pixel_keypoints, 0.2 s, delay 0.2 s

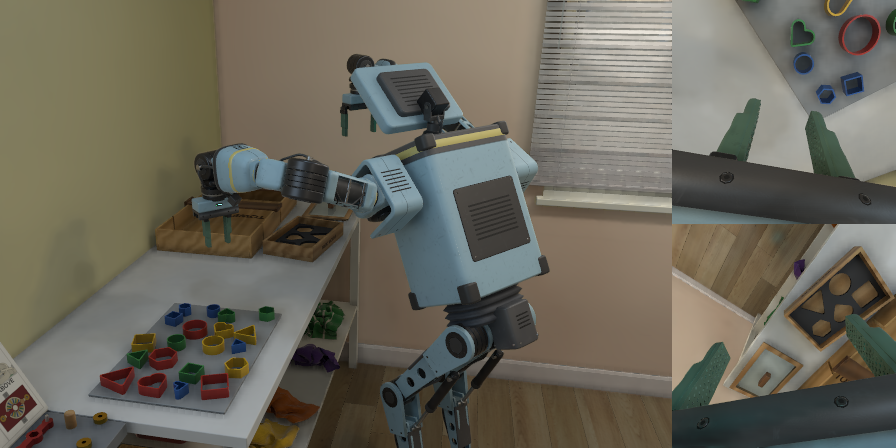R 77 -309 2084, -1 94 35, -80 20 -57, 110. L -315 43 1687, 0 94 35, -83 19 -52, 44. Base. Camera 841, 1 -94 -35

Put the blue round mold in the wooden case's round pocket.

R523304500 L371504499363571499385563498 B500500500
